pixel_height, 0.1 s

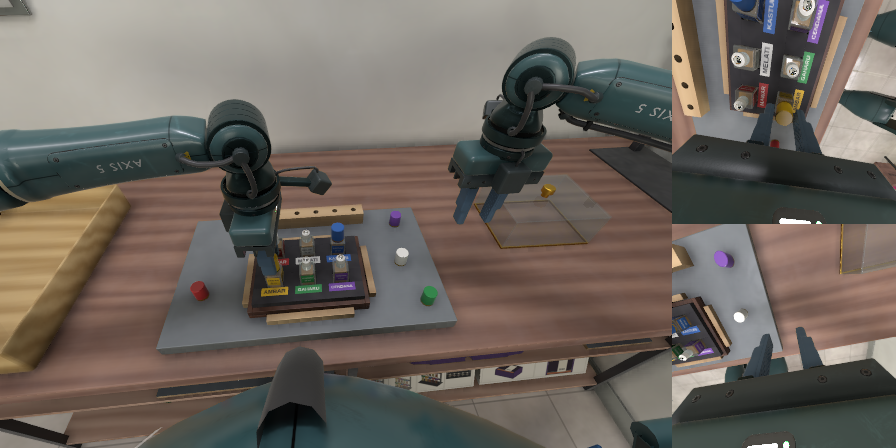R 219 321 340, 0 100 0, 100 0 10, 34. L -103 365 285, 0 100 0, 4 0 -100, 28. Base. Camera 478, 0 71 70, 100 0 0

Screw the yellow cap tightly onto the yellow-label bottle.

R473213157500500500500 L269257113500501500473 B500500500
